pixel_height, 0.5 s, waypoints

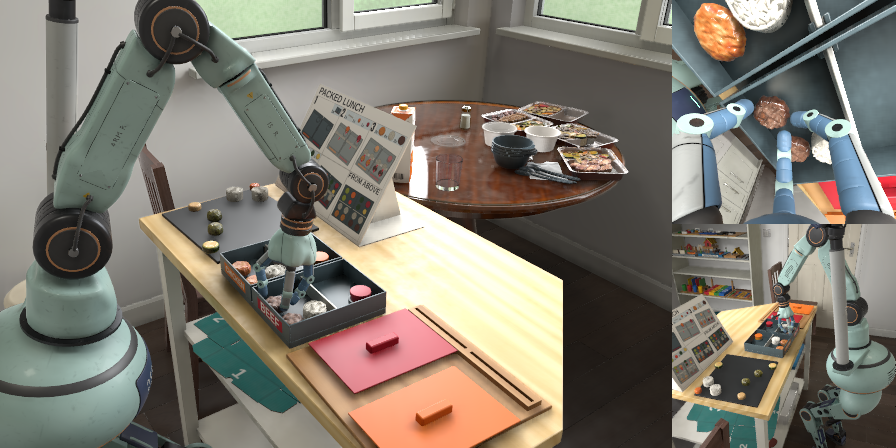R -101 710 1083, -17 98 -6, 88 12 -45, 38, tips 0 -47 147, 15 9 147, -15 9 147. Base. Camera 752, 0 45 89, 100 0 0

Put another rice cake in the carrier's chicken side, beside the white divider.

R280261096499499500499t500500500i500500500m500500500 B500500500
